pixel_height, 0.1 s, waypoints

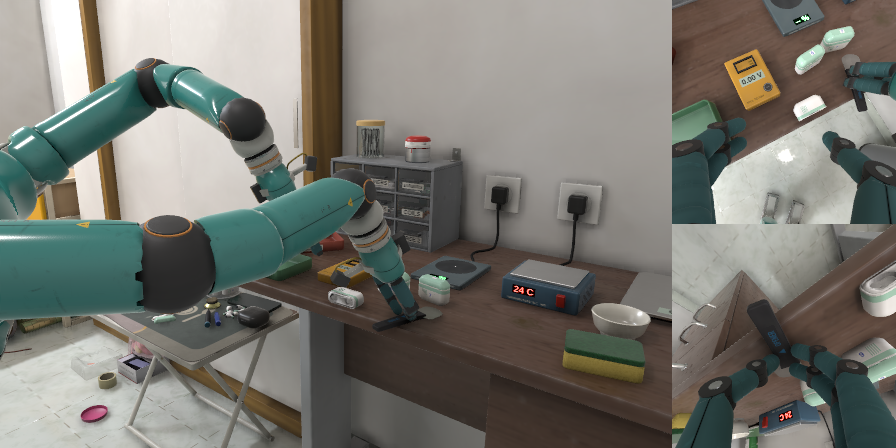R 114 343 767, 40 87 27, -31 -15 94, 11, tips 0 -14 144, 12 16 146, -12 13 146. L -54 254 867, 41 90 15, 37 -1 -93, 84, tips 0 51 146, 12 -49 147, -12 -49 147. Camera 365, 0 25 97, 100 0 0

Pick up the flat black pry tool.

R391305021497480505497t500501500i500497499 L305238112501501499501t500500500i500499500m500499500
